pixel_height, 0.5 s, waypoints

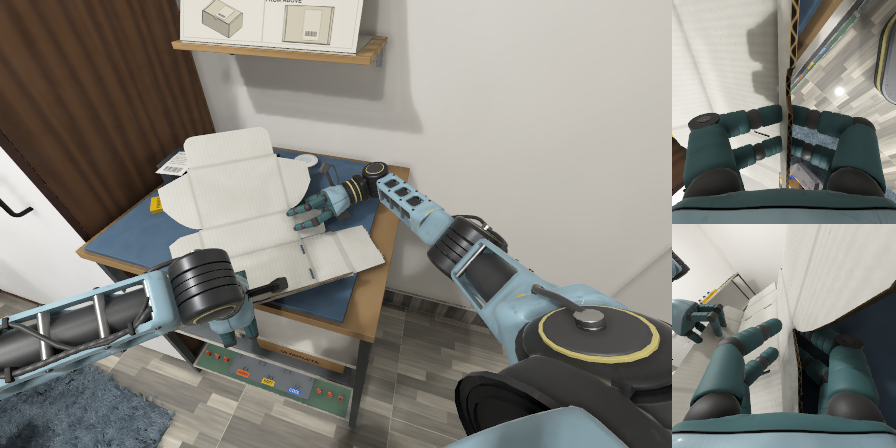R -95 449 496, -89 23 -40, -23 52 82, 11, tips 18 -9 131, 19 18 131, -19 16 131, -19 -14 131. L -177 472 270, -14 91 39, 31 41 -86, 0, tips 19 6 107, 19 -6 107, -19 -6 107, -19 6 107. Base. Head -33 43. Camera 506, 0 69 73, 100 0 0

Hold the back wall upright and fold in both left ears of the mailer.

R295218057499500500491t500509498i500494498m500495498r500510498 L239309033500500500500t500489490i500517483m500518484r500483483 B500500500
